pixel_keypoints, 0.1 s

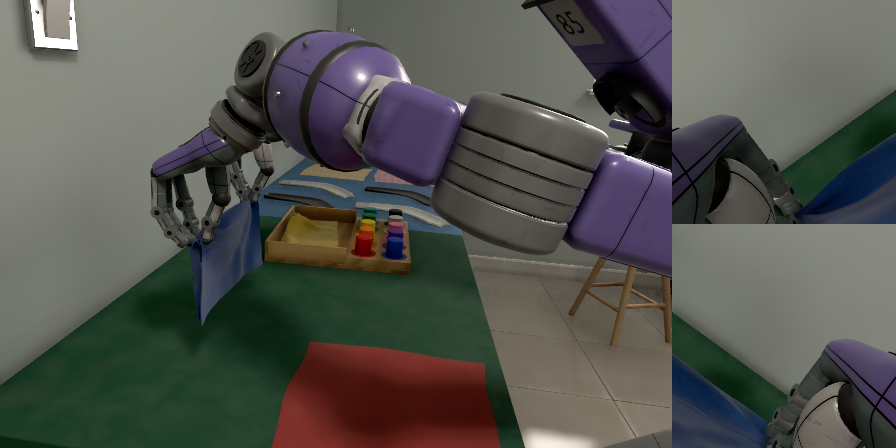R -147 -45 808, -7 95 30, -99 -11 9, 0, tips 15 36 123, 21 47 125, 4 44 124, -13 47 122. L -177 10 616, -8 95 29, 98 12 -15, 0, tips 16 -32 123, 21 -46 124, 4 -45 124, -13 -47 121. Base. Camera 385, 6 -95 -29

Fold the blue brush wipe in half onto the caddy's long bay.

R411346500416458500404456500t505536481i497475486m501491494r500500500 L356366500t505460480i497523487m502511493r500499500 B500500500
